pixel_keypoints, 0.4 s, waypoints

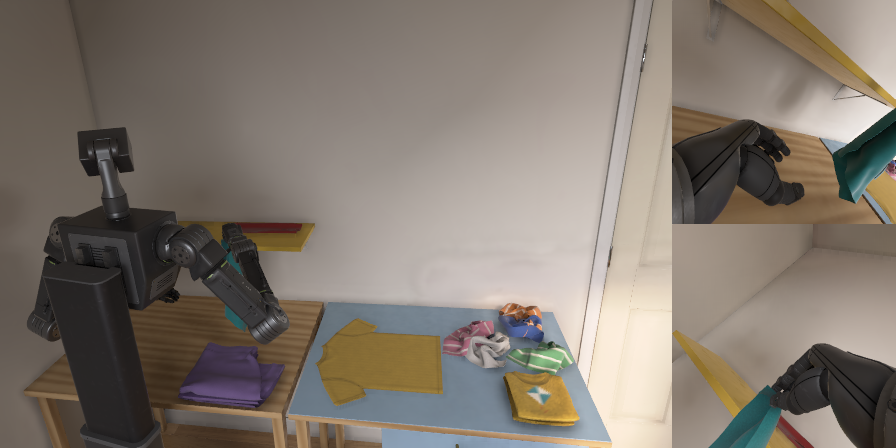R -395 49 1752, -32 29 90, -29 -94 20, 0, tips 12 30 106, 18 41 105, 2 41 107, -11 39 103, -23 40 92. L -624 284 1870, 92 38 -6, -18 29 -94, 36, tips 13 -15 105, 18 -63 106, 3 -64 105, -10 -64 102, -23 -66 92. Base. Camera 1906, -5 -93 -36

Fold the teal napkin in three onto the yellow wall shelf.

R386506497387526498385513500t502521492i499491497m502493496r500500500l500501500 L319591505344611506351602505t500500500i500500500r500500501l500500500 B500500500
